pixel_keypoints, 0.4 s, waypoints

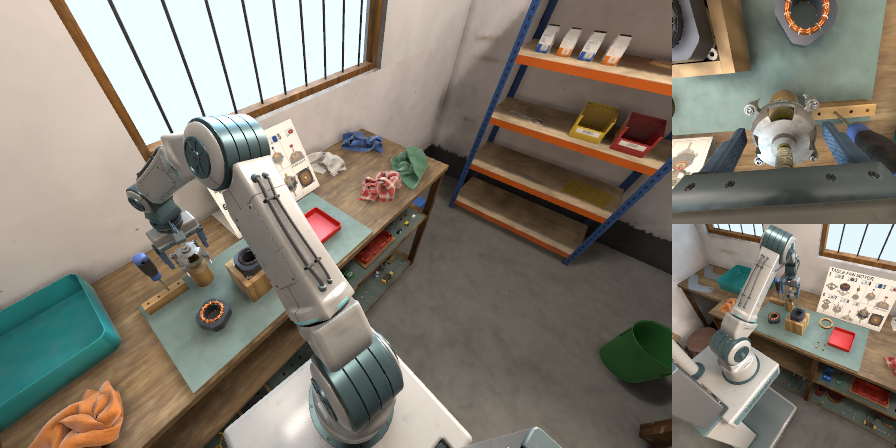R -424 85 790, 0 68 73, -67 54 -51, 93. Base. Camera 781, 0 -68 -73

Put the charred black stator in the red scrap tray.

R333496490369523491333557491 B500500500
